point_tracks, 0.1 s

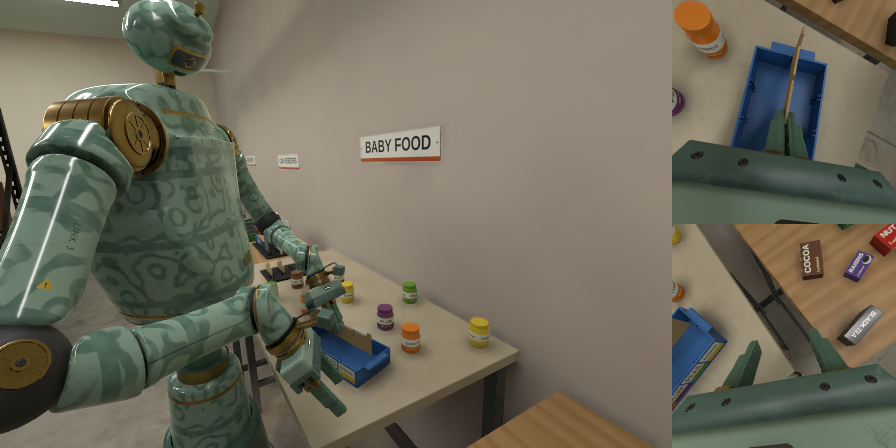R 1 298 562, 62 76 20, 5 22 -97, 64. L 9 277 846, 43 87 -23, -73 19 -66, 2. Base. Camera 1388, -5 -98 -21
0: (292.1, 344.4, 0.537)
1: (334.7, 373.9, 0.603)
2: (336.9, 409.2, 0.521)
10: (319.6, 285.3, 0.874)
11: (335.5, 328.0, 0.839)
12: (341.5, 324.6, 0.854)
base: (0.000, 0.000, 0.000)

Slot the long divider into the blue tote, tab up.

0: (292.1, 344.3, 0.537)
1: (334.6, 373.8, 0.603)
2: (336.9, 409.1, 0.521)
10: (320.5, 287.8, 0.877)
11: (336.9, 330.2, 0.842)
12: (342.2, 327.1, 0.855)
